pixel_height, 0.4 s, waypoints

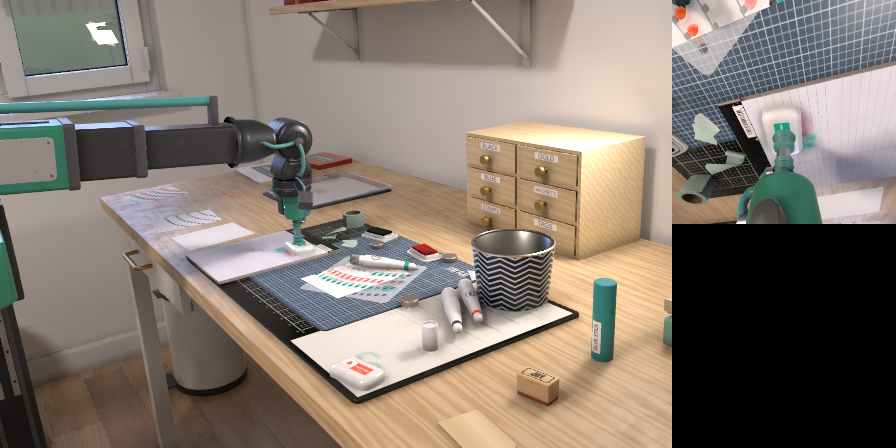R -98 393 1142, 0 100 0, -87 0 -50, 0. Camera 415, -2 30 95, 100 8 0

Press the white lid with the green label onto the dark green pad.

R307213078
